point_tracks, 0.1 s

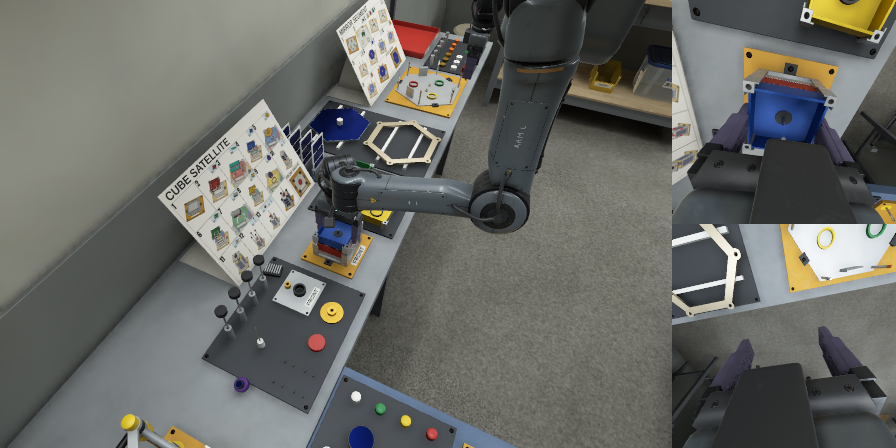R 444 -514 1288, 0 65 76, 43 -69 59, 94. L 6 18 1022, -1 65 76, 90 33 -27, 87. Base. Camera 862, 0 -65 -76
0: (480.6, 29.3, 1.196)
1: (466.1, 74.7, 1.254)
2: (473.9, 59.1, 1.321)
10: (337.8, 197.9, 0.931)
11: (356.1, 236.9, 1.008)
12: (318.9, 223.0, 1.037)
base: (0.000, 0.000, 0.000)

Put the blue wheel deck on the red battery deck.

0: (480.6, 29.3, 1.196)
1: (466.1, 74.8, 1.254)
2: (473.9, 59.1, 1.321)
10: (337.5, 199.8, 0.934)
11: (354.1, 237.8, 1.013)
12: (320.4, 225.3, 1.039)
